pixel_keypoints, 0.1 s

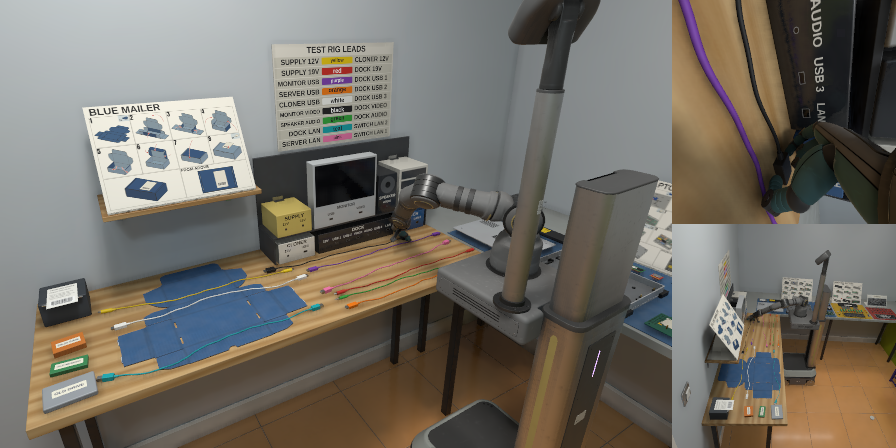R 278 59 1754, 52 64 56, -45 -35 82, 18, tips 14 18 91, 14 61 92, 5 37 63. Base. Camera 753, -1 -92 -40

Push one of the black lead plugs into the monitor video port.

R554493501569523503566520498t500505500i500495500m500500499 B500500500
